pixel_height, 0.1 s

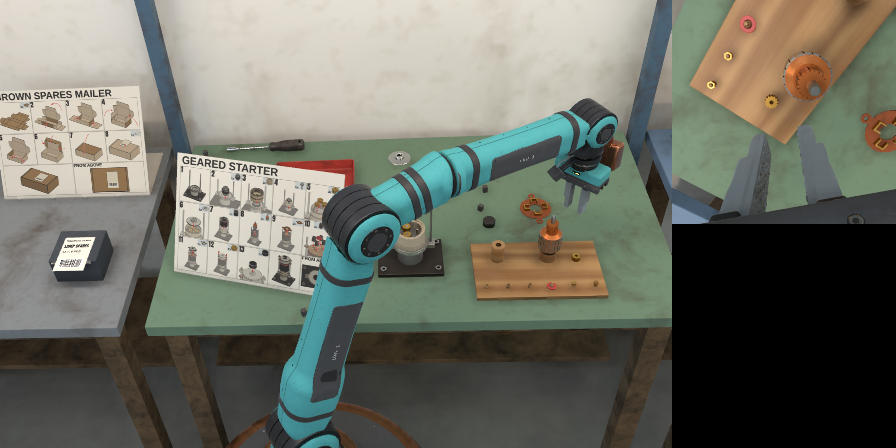R 459 1206 1317, -1 100 0, -72 0 69, 23. Base. Camera 1391, -5 68 73, 100 7 0

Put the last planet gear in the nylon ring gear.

R582223124500524499500 B500500500
